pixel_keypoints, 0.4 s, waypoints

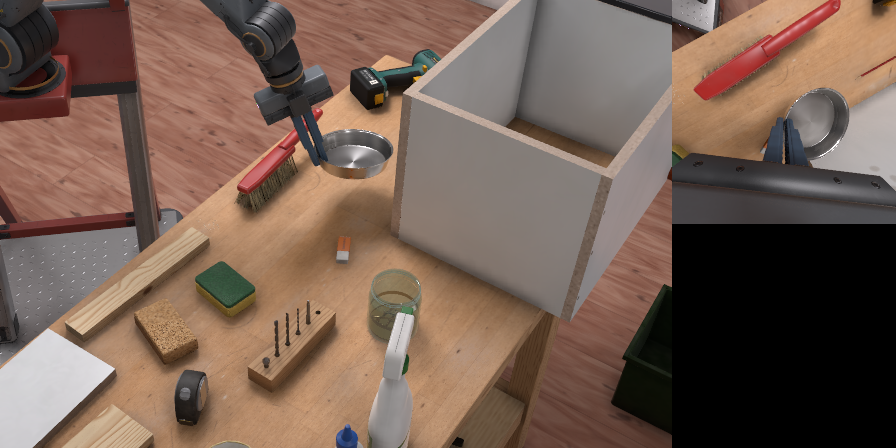R -33 -126 1695, 30 72 62, 90 -43 6, 5. Camera 1186, 2 -73 -68

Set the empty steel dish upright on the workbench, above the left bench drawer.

R474359531488427536497421535
